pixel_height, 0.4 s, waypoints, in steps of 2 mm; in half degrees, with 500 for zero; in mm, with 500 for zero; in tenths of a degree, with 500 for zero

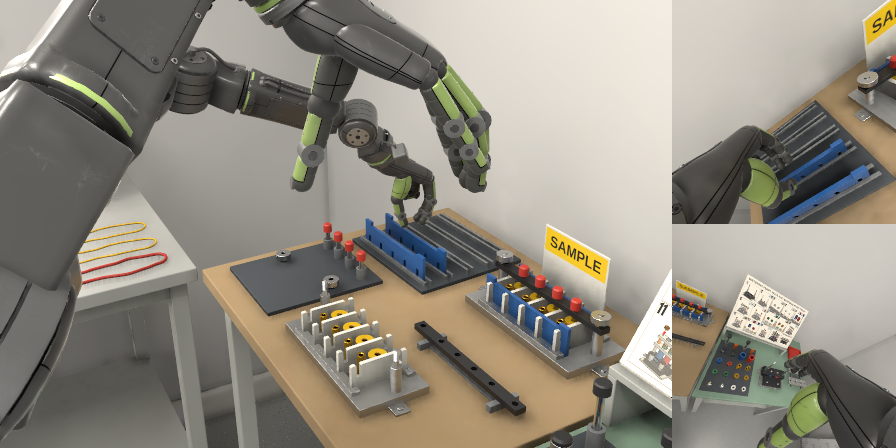R 29 208 524, 0 100 0, 100 0 10, 96, tips 15 -12 123, 21 106 124, 4 106 125, -13 107 122, -28 104 102. L 121 608 1293, -1 100 0, -87 -1 -49, 19, tips 15 -30 124, 23 -64 125, 6 -64 125, -10 -40 66, -22 -39 60. Base. Camera 1542, -1 43 90, 100 3 0

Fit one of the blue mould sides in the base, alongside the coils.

R383169667500500500500t500500500 L413223460500500499501t500500500i500500500m500500500r500500500l500500500 B500500500
